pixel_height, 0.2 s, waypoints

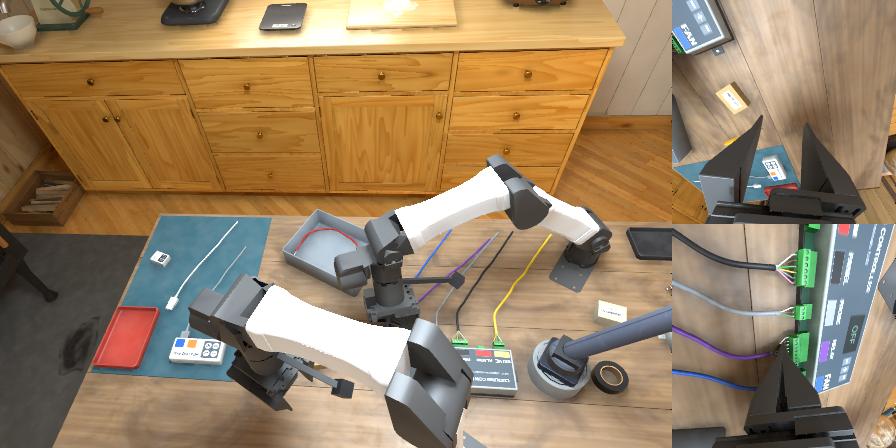R 98 849 429, 10 93 -37, 13 -38 -92, 0. L -119 731 263, 0 100 4, -57 3 -82, 53. Camera 880, -6 76 65, 100 8 0

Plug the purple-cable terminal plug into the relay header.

R415328032498500500501 L298391149500500500500
